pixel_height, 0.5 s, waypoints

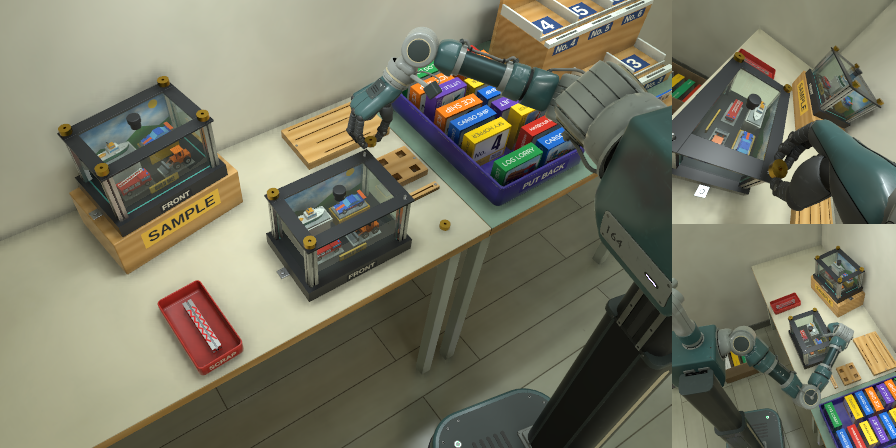R 74 914 978, 0 100 -1, -93 0 -36, 17, tips 15 29 124, 24 63 125, 6 60 125, -10 43 56, -22 42 51. Base. Camera 1130, 0 78 63, 100 0 0

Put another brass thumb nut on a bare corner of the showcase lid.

R365137216501499501485t502509498i499493498m500497499r500500500l501499501 B500500500
